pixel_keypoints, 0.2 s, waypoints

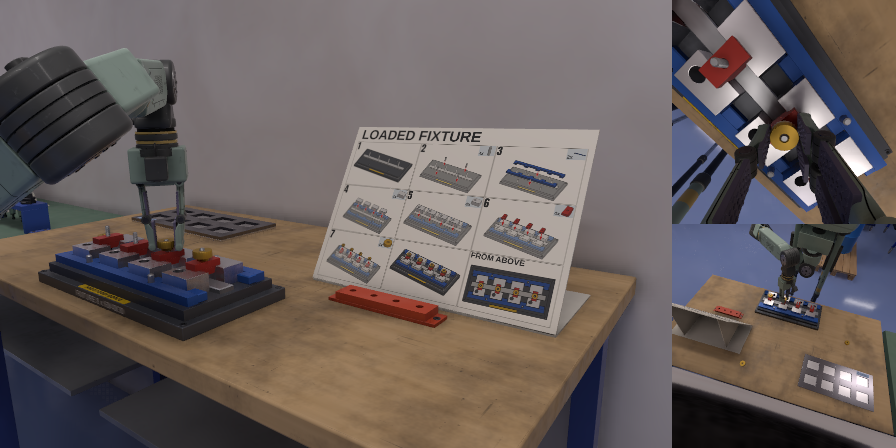R -278 23 863, 2 98 22, 98 -6 20, 28. Base. Camera 1164, -2 -98 -22

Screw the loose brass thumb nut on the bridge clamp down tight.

R325410500326519509336520491 B500500500
